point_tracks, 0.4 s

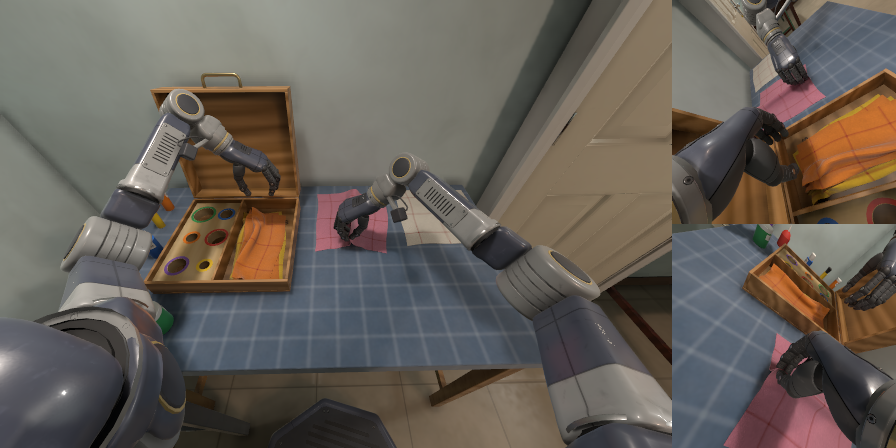R 41 34 656, -2 69 72, -100 -4 2, 0, tips 15 45 121, 20 59 124, 4 58 124, -13 56 122, -28 57 109. L -207 -88 643, 0 69 72, -100 7 -7, 46, tips 15 -17 125, 21 -77 125, 4 -78 125, -13 -78 121, -28 -81 109. Base. Head 14 46. Camera 533, 0 -69 -72
0: (353.0, 202.6, 0.569)
1: (353.6, 235.5, 0.656)
2: (346.3, 235.2, 0.656)
3: (0.015, 0.045, 0.121)
4: (0.020, 0.059, 0.124)
5: (0.004, 0.058, 0.124)
6: (-0.013, 0.056, 0.122)
7: (-0.028, 0.057, 0.109)
10: (246.5, 149.7, 0.557)
11: (246.0, 191.1, 0.641)
12: (270.8, 189.6, 0.645)
13: (0.015, -0.017, 0.125)
14: (0.021, -0.077, 0.125)
15: (0.004, -0.078, 0.125)
16: (-0.013, -0.078, 0.121)
17: (-0.028, -0.081, 0.109)
base: (0.000, 0.000, 0.000)
head: (0.248, 0.800)

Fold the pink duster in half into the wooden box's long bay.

0: (353.7, 205.1, 0.547)
1: (354.3, 238.9, 0.633)
2: (346.8, 238.6, 0.634)
3: (0.016, 0.049, 0.120)
4: (0.021, 0.054, 0.123)
5: (0.004, 0.057, 0.123)
6: (-0.013, 0.055, 0.122)
7: (-0.028, 0.058, 0.109)
10: (266.3, 149.2, 0.556)
11: (262.1, 190.8, 0.640)
12: (289.1, 189.2, 0.644)
13: (0.015, -0.013, 0.125)
14: (0.021, -0.081, 0.125)
15: (0.004, -0.080, 0.125)
16: (-0.013, -0.081, 0.121)
17: (-0.028, -0.083, 0.109)
